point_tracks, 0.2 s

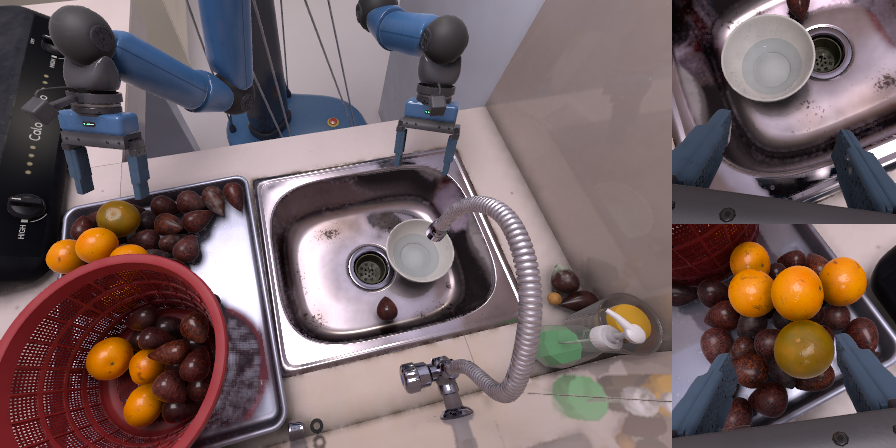R -374 -60 565, -9 91 41, -100 -10 -1, 84. L 177 -125 694, -4 86 51, -93 -22 29, 87. Camera 1332, 3 -42 -91
0: (97.8, 112.5, 0.516)
1: (143.3, 190.0, 0.566)
2: (81.0, 184.0, 0.565)
10: (432.0, 101.8, 0.633)
11: (395.3, 158.1, 0.710)
12: (447.5, 167.0, 0.679)

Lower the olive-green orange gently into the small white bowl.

0: (96.2, 111.2, 0.519)
1: (140.2, 188.8, 0.569)
2: (80.0, 181.0, 0.572)
10: (436.9, 89.4, 0.641)
11: (399.0, 146.5, 0.719)
12: (454.2, 154.4, 0.687)
